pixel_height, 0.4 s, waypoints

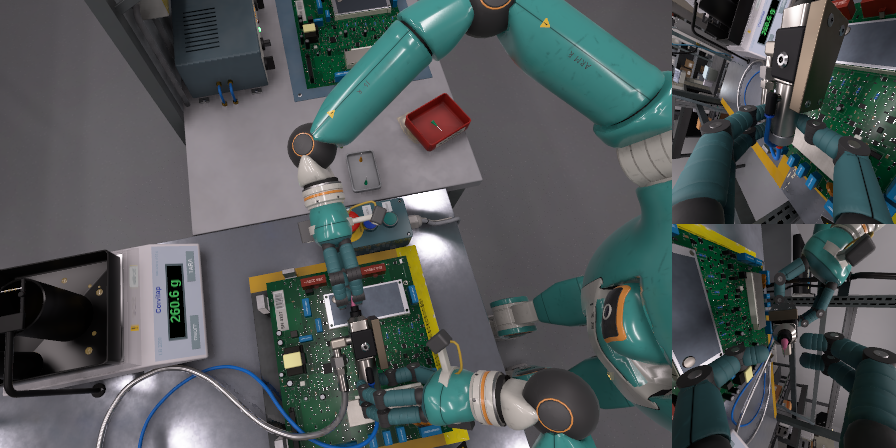R 4 589 99, 22 31 -92, 8 -95 -30, 30, tips 0 -24 130, 12 23 131, -12 23 131. L 38 619 -11, -81 59 6, 55 70 46, 22, tips 0 21 145, 12 -18 146, -12 -20 146. Camera 737, -2 93 35, 100 3 0

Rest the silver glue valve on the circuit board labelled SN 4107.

R347297152500500500501t500500500i500500500m500500500 L374386120500499500485t500472486i500517494m500526487
